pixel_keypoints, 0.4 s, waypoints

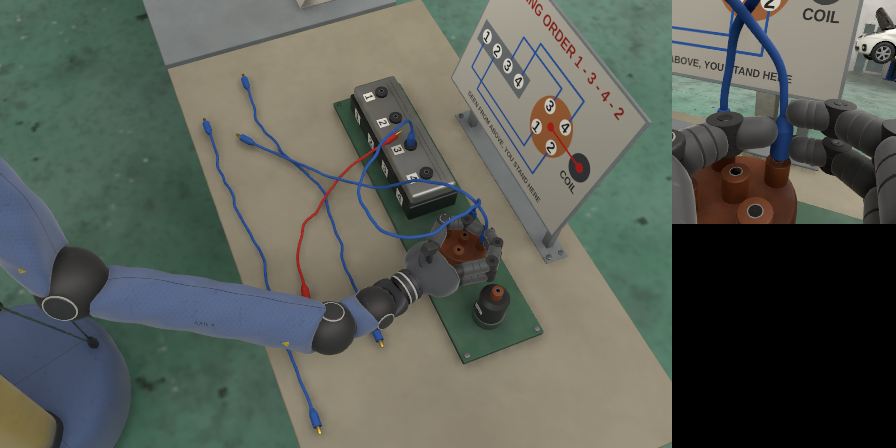R 282 15 1287, 82 -50 28, 57 66 -48, 6, tips 0 -16 157, 15 11 160, -15 14 160. Base. Camera 1251, -1 -52 -85

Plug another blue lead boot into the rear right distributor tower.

R600562501644504502656521500t500499501i500505500m500502500 B500500500
